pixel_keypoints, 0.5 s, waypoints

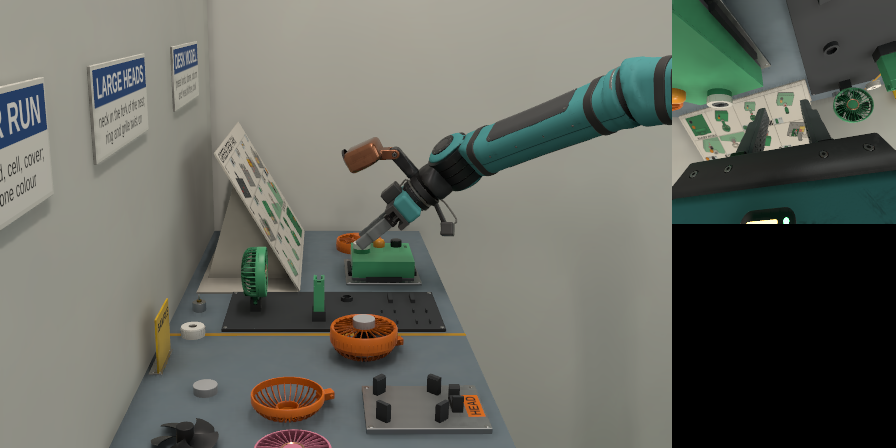R 55 26 1496, -74 62 28, -14 26 -95, 43. Base. Camera 509, 1 -97 -26

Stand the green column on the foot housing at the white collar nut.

R555490392505558388505575382 B500500500
